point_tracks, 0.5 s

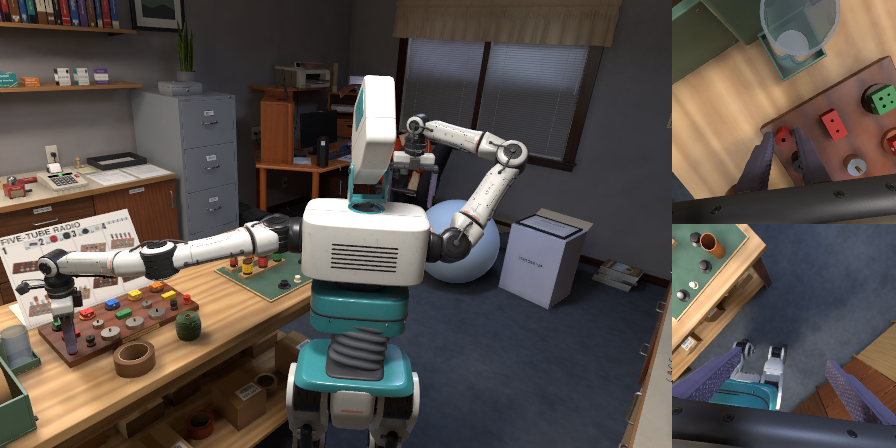R 243 -73 1496, -5 93 37, 100 7 -3, 128. L -749 341 1267, -6 93 38, -48 -35 80, 32. Base. Camera 884, 5 -93 -37
0: (411.8, 166.4, 1.451)
1: (385.5, 199.8, 1.498)
2: (429.7, 202.8, 1.494)
10: (63.5, 307.1, 1.222)
11: (70.8, 338.1, 1.287)
12: (70.8, 348.5, 1.246)
base: (0.000, 0.000, 0.000)

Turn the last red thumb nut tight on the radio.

0: (411.8, 166.4, 1.451)
1: (385.4, 199.8, 1.498)
2: (429.7, 202.8, 1.494)
10: (63.5, 307.0, 1.222)
11: (61.4, 343.0, 1.265)
12: (80.0, 343.6, 1.267)
